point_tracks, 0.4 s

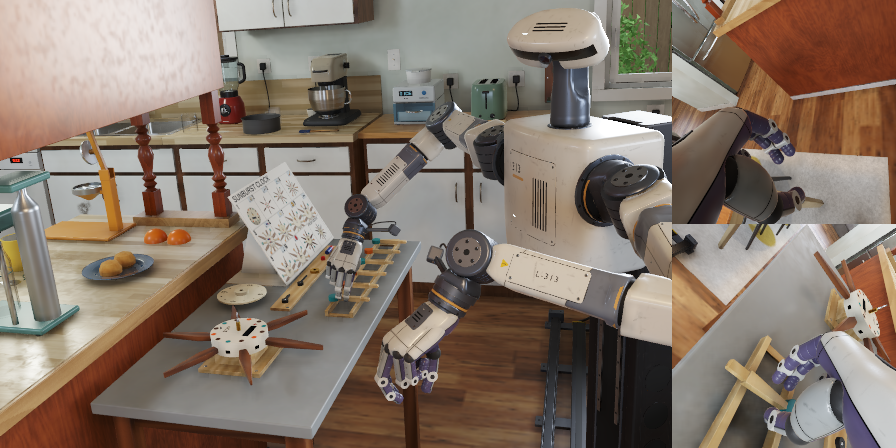R 25 180 1932, -12 93 36, -29 31 -90, 25, tips 15 27 125, 23 67 125, 6 67 125, -10 40 66, -22 39 59. L 112 245 1105, 8 95 30, 95 -16 26, 33, tips 15 -23 124, 24 -71 126, 7 -71 126, -10 -40 66, -22 -39 59. Base. Camera 1593, -8 -95 -30
0: (350.6, 249.8, 1.889)
1: (347.0, 288.3, 1.953)
2: (342.1, 295.2, 1.912)
3: (0.015, 0.027, 0.125)
4: (0.023, 0.067, 0.125)
5: (0.006, 0.067, 0.125)
6: (-0.010, 0.040, 0.066)
7: (-0.022, 0.039, 0.059)
10: (406.0, 313.9, 1.068)
11: (426.1, 383.3, 1.112)
12: (393.4, 391.1, 1.098)
13: (0.015, -0.023, 0.124)
14: (0.024, -0.071, 0.126)
15: (0.007, -0.071, 0.126)
16: (-0.010, -0.040, 0.066)
17: (-0.022, -0.039, 0.059)
base: (0.000, 0.000, 0.000)

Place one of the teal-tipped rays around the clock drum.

0: (351.0, 253.7, 1.892)
1: (347.5, 291.9, 1.956)
2: (342.5, 298.8, 1.916)
4: (0.023, 0.067, 0.126)
10: (406.2, 313.9, 1.068)
11: (426.4, 383.2, 1.112)
12: (393.4, 391.1, 1.098)
14: (0.024, -0.072, 0.126)
16: (-0.010, -0.041, 0.065)
